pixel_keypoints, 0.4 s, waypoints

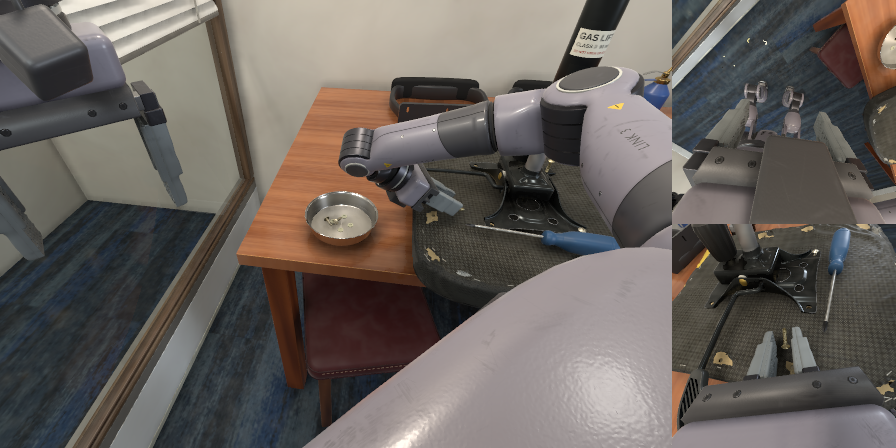R 209 -42 634, 82 34 46, 13 67 -73, 24. L -182 -11 271, 0 74 67, 81 -39 44, 94. Camera 492, 0 -75 -67

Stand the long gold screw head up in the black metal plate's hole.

R563431510607459507615481508 L175229499
